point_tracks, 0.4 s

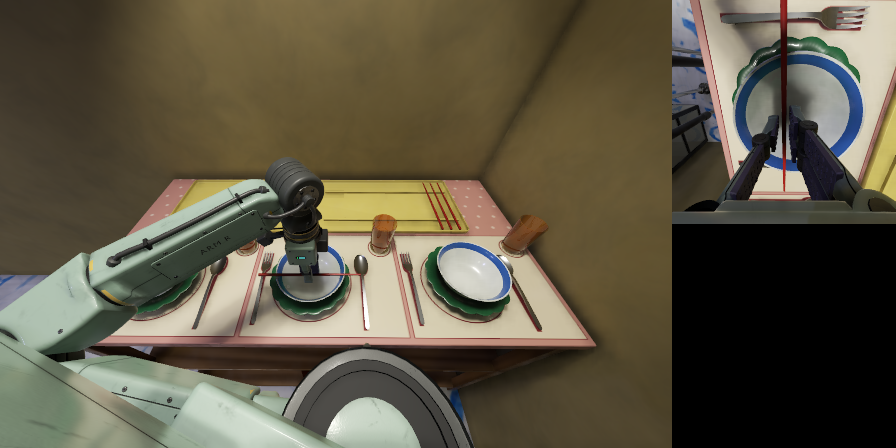R -63 112 516, 0 68 73, 0 -73 68, 13. Base. Head 20 47. Camera 533, 0 -68 -73
0: (302.4, 238.5, 0.428)
1: (307.2, 277.9, 0.505)
2: (308.5, 265.3, 0.527)
base: (0.000, 0.000, 0.000)
head: (0.349, 0.821)

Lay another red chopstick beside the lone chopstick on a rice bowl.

0: (301.4, 232.8, 0.416)
1: (306.5, 274.2, 0.492)
2: (307.9, 261.1, 0.515)
head: (0.346, 0.821)
